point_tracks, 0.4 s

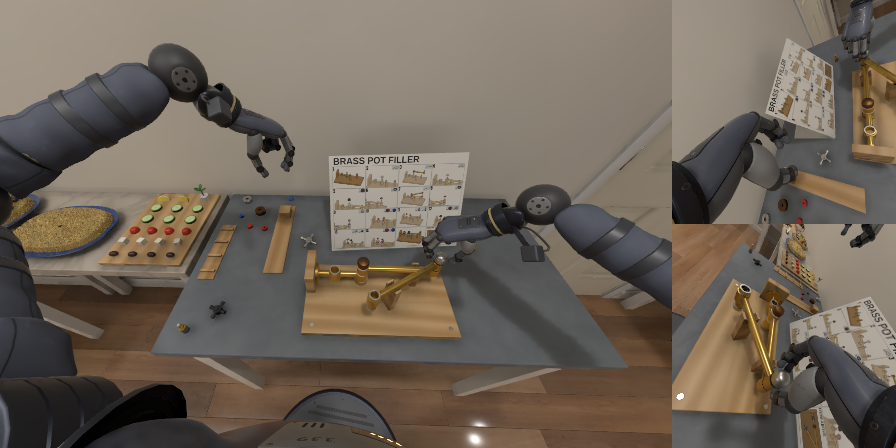R 263 83 557, 0 68 73, -94 -25 23, 33, tips 15 23 125, 23 71 125, 7 71 125, -10 40 66, -21 39 60. L -139 -127 511, 1 68 73, -81 43 -39, 34, tips 15 -22 124, 24 -71 125, 6 -71 126, -10 -41 65, -21 -39 59. Base. Camera 611, 0 -68 -73
0: (460.9, 223.4, 0.469)
1: (452.3, 259.3, 0.551)
2: (429.9, 253.2, 0.563)
3: (0.015, 0.023, 0.125)
4: (0.023, 0.071, 0.125)
5: (0.007, 0.071, 0.125)
6: (-0.010, 0.040, 0.066)
7: (-0.021, 0.039, 0.060)
10: (261.1, 112.3, 0.422)
11: (263.1, 171.2, 0.500)
12: (284.7, 163.3, 0.521)
13: (0.015, -0.022, 0.124)
14: (0.024, -0.071, 0.125)
15: (0.006, -0.071, 0.126)
16: (-0.010, -0.041, 0.065)
17: (-0.021, -0.039, 0.059)
base: (0.000, 0.000, 0.000)

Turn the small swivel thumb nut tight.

0: (460.9, 223.4, 0.469)
1: (449.2, 258.4, 0.552)
2: (432.8, 254.0, 0.561)
3: (0.015, 0.031, 0.125)
4: (0.023, 0.064, 0.125)
5: (0.007, 0.065, 0.125)
10: (261.0, 112.4, 0.423)
11: (263.0, 171.2, 0.500)
12: (284.6, 163.3, 0.521)
15: (0.006, -0.072, 0.126)
base: (0.000, 0.000, 0.001)
